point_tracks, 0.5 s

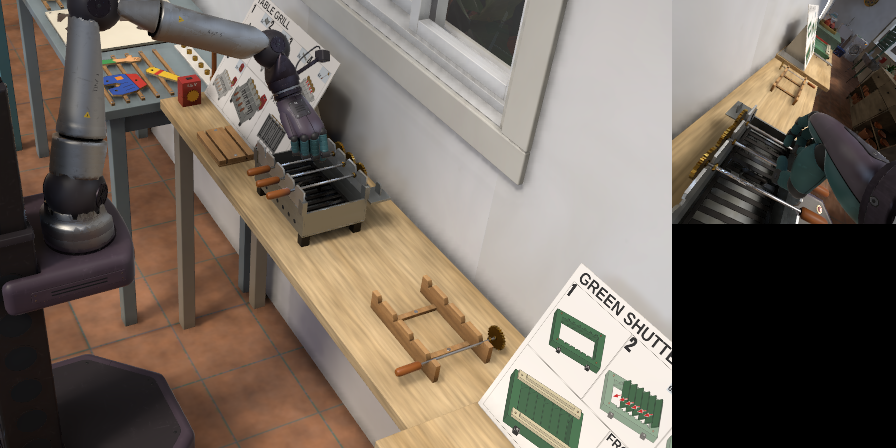R -46 -138 1882, 6 75 65, 51 54 -67, 7, tips 18 31 106, 18 63 108, 6 43 74, -10 40 66, -21 40 59. Base. Camera 1171, 8 -80 -59
0: (307.8, 107.7, 1.803)
1: (309.3, 153.2, 1.891)
2: (315.8, 159.6, 1.873)
3: (0.018, 0.031, 0.106)
4: (0.018, 0.063, 0.108)
5: (0.006, 0.043, 0.074)
6: (-0.010, 0.040, 0.066)
7: (-0.021, 0.040, 0.059)
base: (0.000, 0.000, 0.000)

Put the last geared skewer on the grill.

0: (346.9, 150.2, 1.721)
1: (346.2, 195.9, 1.808)
2: (353.2, 203.1, 1.789)
5: (0.006, 0.044, 0.074)
7: (-0.021, 0.039, 0.060)
